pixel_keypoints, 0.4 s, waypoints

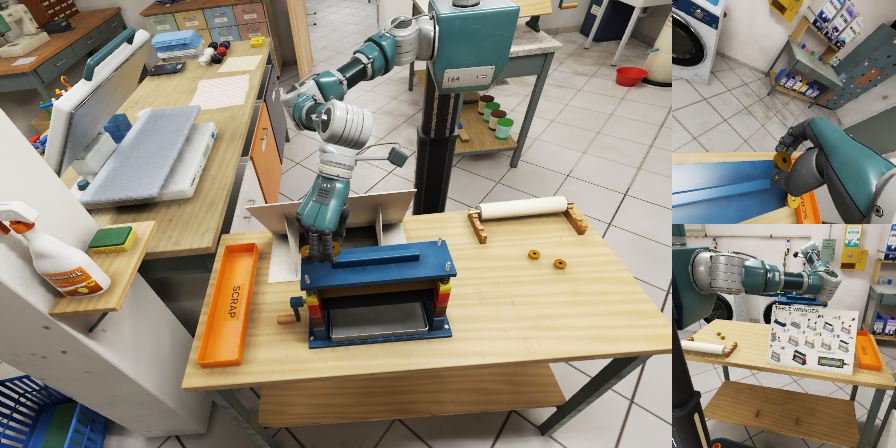R -5 47 640, 8 72 69, -48 63 -61, 23, tips 14 27 124, 24 65 126, 6 66 125, -10 42 59, -22 41 54. Base. Camera 1630, -10 -70 -71

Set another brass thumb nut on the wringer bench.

R566442508565510500559525516t500507499i499496499m500498499r500501498l500500499
